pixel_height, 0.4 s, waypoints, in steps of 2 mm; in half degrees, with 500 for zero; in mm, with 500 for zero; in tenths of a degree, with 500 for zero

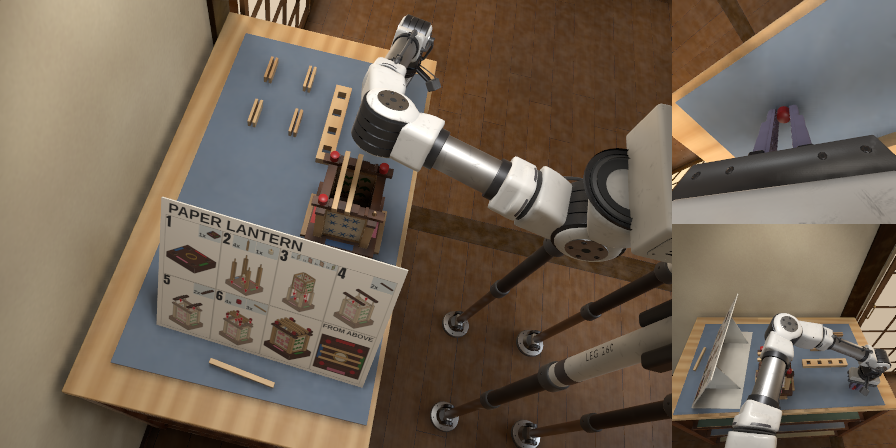R 243 1030 846, 0 100 0, -47 0 -88, 17. Base. Camera 1852, 9 90 43, 100 -10 0

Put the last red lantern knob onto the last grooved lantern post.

R395094446499496500483 B500500500
